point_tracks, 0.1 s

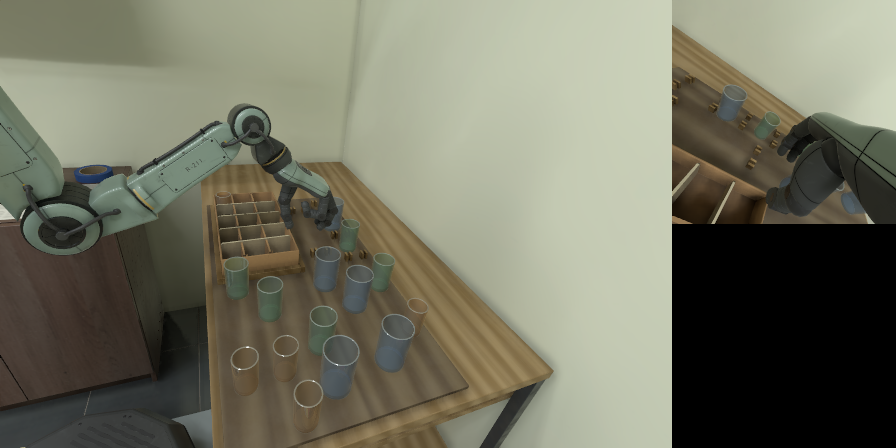R -74 -6 779, -10 86 50, 96 -4 27, 52, tips 19 20 149, 31 91 150, 8 92 150, -13 48 79. Base. Camera 1331, 10 -86 -50
0: (306.9, 173.6, 0.719)
1: (288.7, 221.1, 0.770)
2: (318.7, 219.9, 0.789)
3: (0.019, 0.020, 0.149)
4: (0.031, 0.091, 0.150)
5: (0.008, 0.092, 0.150)
6: (-0.013, 0.048, 0.079)
base: (0.000, 0.000, 0.000)

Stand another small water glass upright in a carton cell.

0: (325.5, 182.0, 0.694)
1: (305.5, 230.7, 0.744)
2: (336.3, 229.4, 0.763)
6: (-0.013, 0.049, 0.079)
